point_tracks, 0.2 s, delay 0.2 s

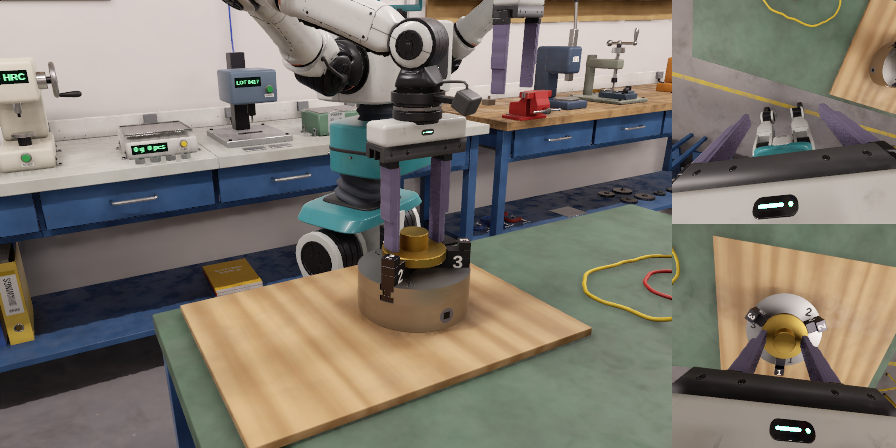R 111 18 762, 3 94 34, -90 17 -41, 64. L 337 -267 1031, 3 94 33, -63 27 -73, 128. Base. Camera 394, -3 -94 -33
0: (415.5, 152.0, 0.722)
1: (437.8, 230.7, 0.780)
2: (388.1, 241.4, 0.745)
10: (517.5, 15.6, 0.991)
11: (496.0, 86.6, 0.977)
12: (526.3, 79.9, 1.085)
base: (0.000, 0.000, 0.000)

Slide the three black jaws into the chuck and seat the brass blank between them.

0: (415.1, 111.0, 0.707)
1: (449.6, 192.3, 0.772)
2: (374.4, 205.9, 0.722)
10: (517.4, 15.5, 0.991)
11: (496.0, 86.5, 0.977)
12: (526.3, 79.7, 1.085)
